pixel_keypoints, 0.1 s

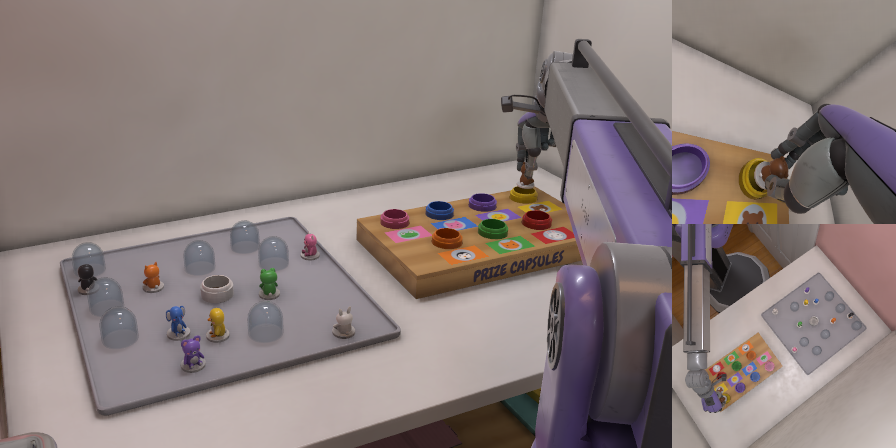R 351 -104 1372, 0 90 43, 1 -43 90, 15, tips 15 29 122, 24 61 123, 6 58 124, -8 30 69, -17 31 62. Base. Camera 605, 0 -90 -43

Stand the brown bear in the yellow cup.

R695323502689420507686414497t499506498i500499500m499494497r500500499l501500501 B500500500
